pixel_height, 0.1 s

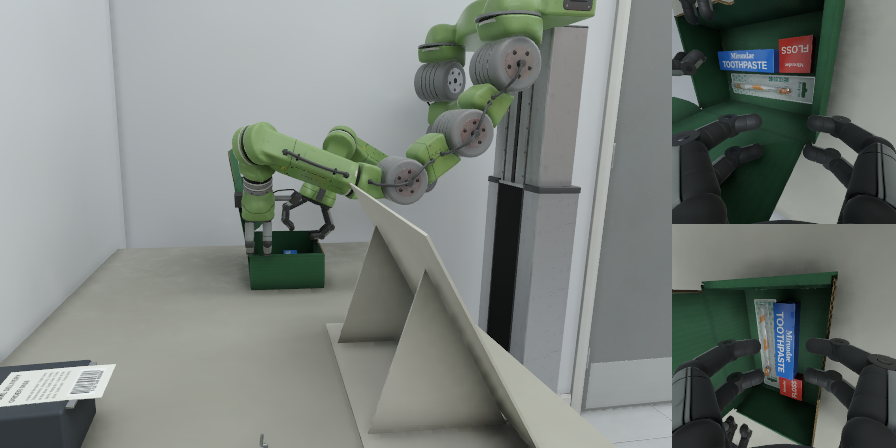R -88 276 1239, -40 92 -6, 91 40 13, 43, tips 18 -30 131, 18 29 131, -18 29 131, -18 -30 131. L -169 261 1080, -7 88 47, 12 47 -88, 44, tips 18 30 130, 18 -30 130, -18 -31 131, -18 29 131. Base. Camera 364, 0 20 98, 100 -1 0

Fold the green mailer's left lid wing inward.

R300237077500501501509t500500500i500509503m500508503r500500500 L259242103500500500501t500499501i500500500m500500500r500500500 B500500500
